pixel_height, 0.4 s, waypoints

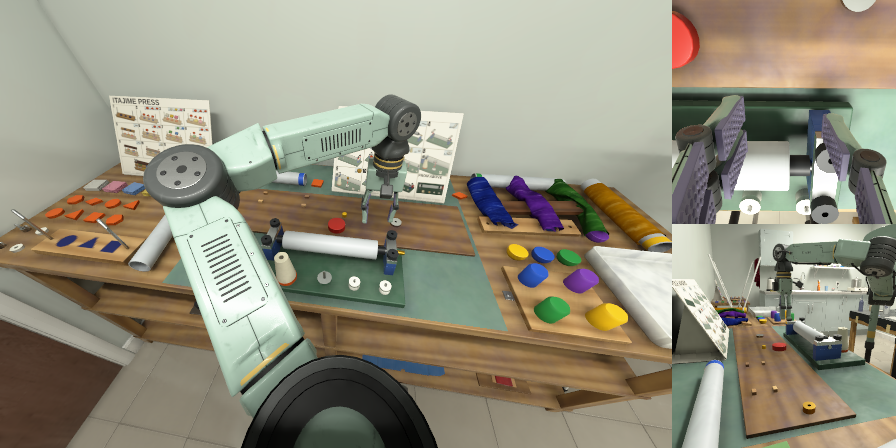R 112 404 441, 0 100 -1, 99 0 -14, 54. Base. Head 2 45. Camera 531, 0 71 71, 100 0 0

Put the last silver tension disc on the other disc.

R396203108501500500500 B500500500
